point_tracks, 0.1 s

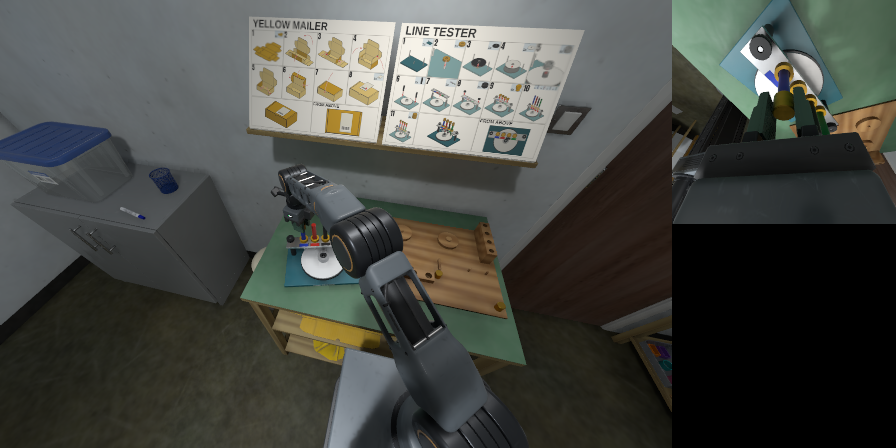R -115 3 792, 0 67 74, 43 -67 61, 25. Base. Camera 774, 0 -67 -74
0: (296.4, 196.8, 0.703)
1: (297.3, 228.4, 0.778)
2: (304.2, 219.4, 0.805)
base: (0.000, 0.000, 0.000)

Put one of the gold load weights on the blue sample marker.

0: (296.4, 196.8, 0.703)
1: (296.4, 229.6, 0.775)
2: (305.1, 218.3, 0.809)
